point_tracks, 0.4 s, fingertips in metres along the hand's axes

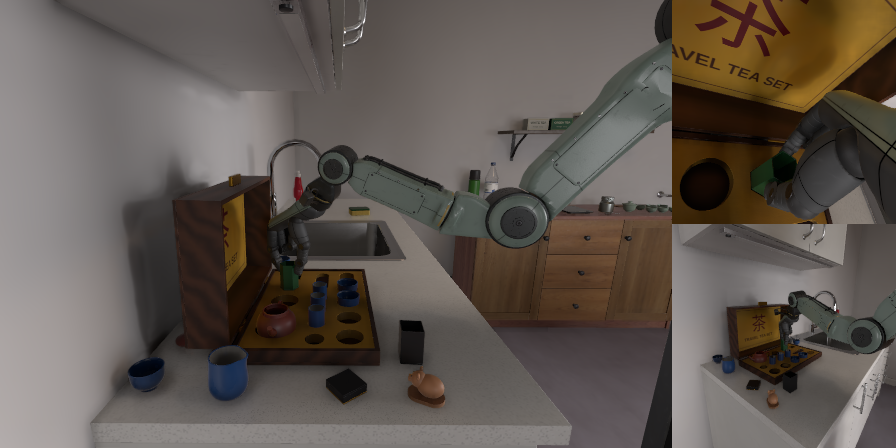R -108 96 796, 1 98 21, -85 -10 51, 18, tips 20 31 148, 21 81 150, 8 54 76, -14 52 68. Base. Camera 354, 0 -97 -23
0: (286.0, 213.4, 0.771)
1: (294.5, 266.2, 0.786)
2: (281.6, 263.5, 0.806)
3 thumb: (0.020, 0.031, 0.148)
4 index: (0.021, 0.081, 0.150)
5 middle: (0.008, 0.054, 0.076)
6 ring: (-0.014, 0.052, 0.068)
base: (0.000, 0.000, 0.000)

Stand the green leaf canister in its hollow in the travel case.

0: (286.4, 220.3, 0.774)
1: (292.1, 272.2, 0.794)
2: (284.5, 270.5, 0.805)
3 thumb: (0.022, 0.045, 0.145)
4 index: (0.022, 0.067, 0.146)
